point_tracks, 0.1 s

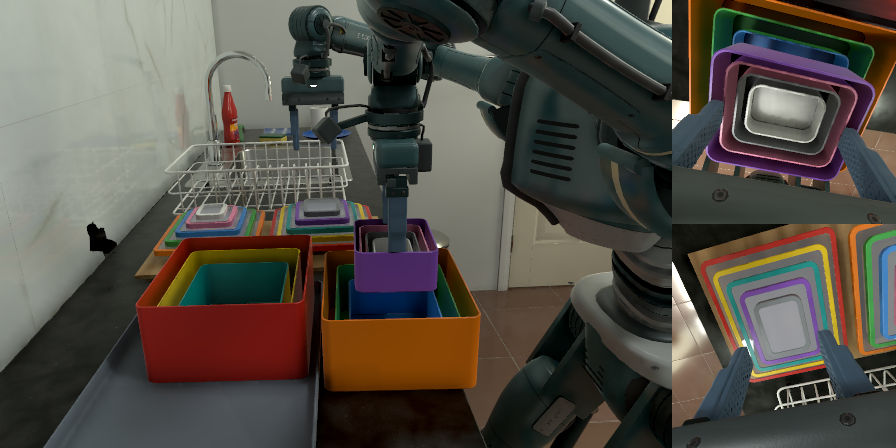R -39 -152 1035, 2 94 34, -100 3 -2, 58. L 74 6 711, 3 94 34, 2 -34 94, 101. Base. Camera 415, -3 -94 -33
0: (311.6, 75.8, 0.994)
1: (334.8, 141.3, 1.035)
2: (293.2, 142.4, 1.034)
10: (392.9, 134.4, 0.670)
11: (389.1, 212.3, 0.767)
12: (396.4, 244.9, 0.654)
base: (0.000, 0.000, 0.000)

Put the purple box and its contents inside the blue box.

0: (311.7, 75.9, 0.994)
1: (334.8, 141.5, 1.035)
2: (293.3, 142.6, 1.034)
10: (392.7, 154.7, 0.679)
11: (389.0, 228.8, 0.777)
12: (396.3, 264.8, 0.661)
